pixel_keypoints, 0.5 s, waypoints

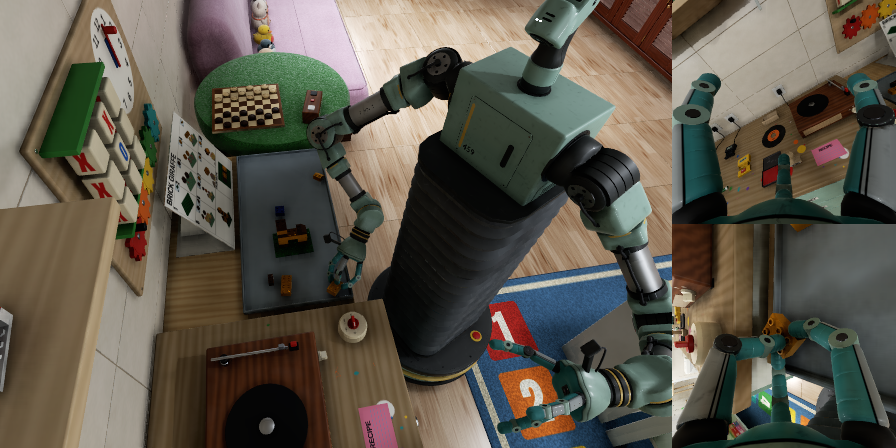R 5 183 1237, -42 90 8, 29 5 96, 16, tips 0 -7 138, 21 3 143, -20 3 143. L 292 283 661, -100 6 0, -5 -82 57, 142, tips 0 82 147, 71 -41 147, -71 -41 147. Base. Camera 1138, 3 -60 -80

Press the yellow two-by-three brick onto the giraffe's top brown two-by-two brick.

R517532496500584501501584490t500507496i465490478m534490478 L744744500659679500689834500 B500500500
